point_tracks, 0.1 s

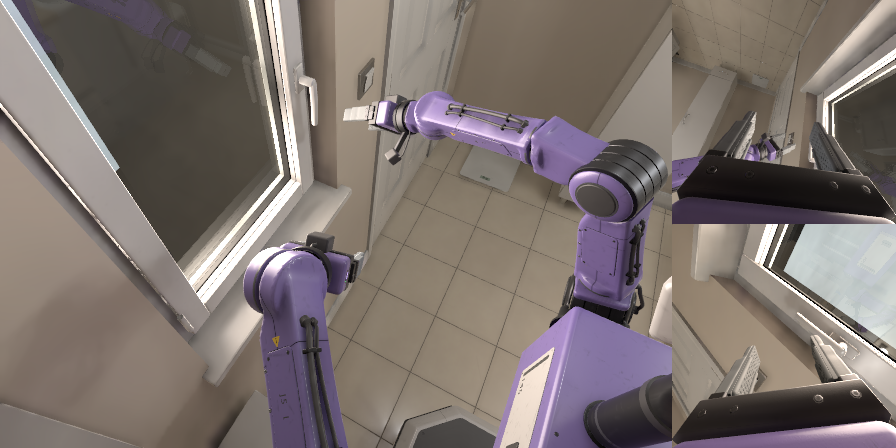R 60 -242 954, -65 -16 75, -74 -9 -66, 72. L -5 51 665, 25 -9 97, -95 -22 22, 76. Camera 1901, -1 -57 -82
0: (400.4, 116.9, 0.864)
1: (374.4, 123.7, 0.984)
2: (346.5, 113.5, 0.923)
10: (309.0, 268.8, 0.549)
11: (304.1, 247.6, 0.676)
12: (360.4, 261.4, 0.655)

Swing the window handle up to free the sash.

0: (395.9, 128.4, 0.879)
1: (364.7, 133.7, 0.992)
2: (345.1, 109.8, 0.925)
10: (301.1, 275.4, 0.574)
11: (303.3, 234.3, 0.691)
12: (352.1, 264.2, 0.679)
